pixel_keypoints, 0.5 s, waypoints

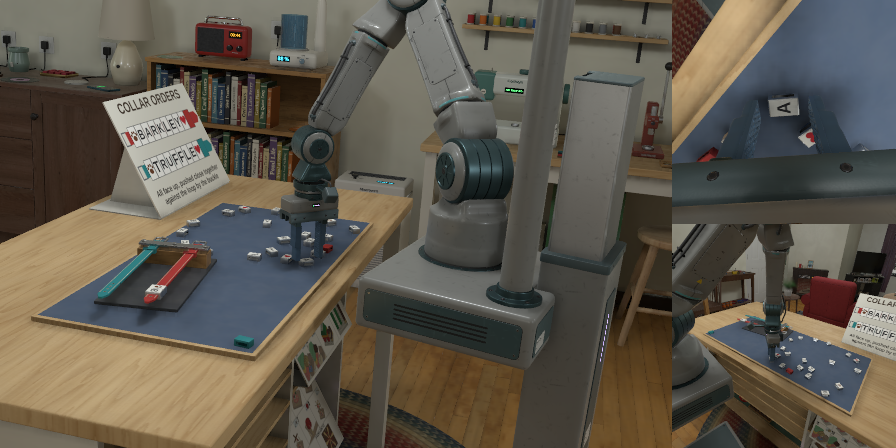R -58 59 1781, -6 96 28, -84 10 -53, 42. Camera 601, 6 -96 -28

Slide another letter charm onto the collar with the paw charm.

R472472503
